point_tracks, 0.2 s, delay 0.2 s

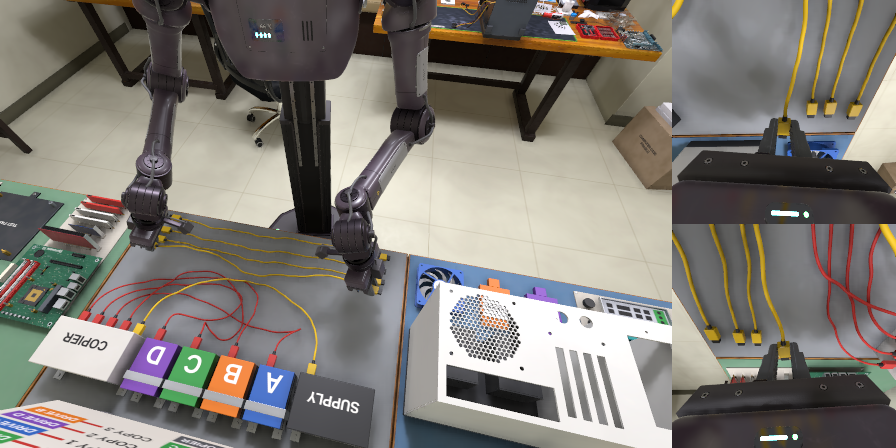R -497 52 839, -40 51 76, -7 81 -58, 17. L 87 156 772, 27 63 72, 34 -77 54, 17. Base. Camera 1540, 1 -58 -82
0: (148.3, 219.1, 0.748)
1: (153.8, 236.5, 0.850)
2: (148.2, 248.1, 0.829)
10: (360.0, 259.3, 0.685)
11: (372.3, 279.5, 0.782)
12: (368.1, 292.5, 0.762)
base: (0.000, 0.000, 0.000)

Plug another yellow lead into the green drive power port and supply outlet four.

0: (169.8, 233.9, 0.706)
1: (168.5, 260.6, 0.791)
2: (169.4, 267.1, 0.780)
10: (348.8, 271.0, 0.651)
11: (360.4, 300.1, 0.734)
12: (354.4, 305.6, 0.727)
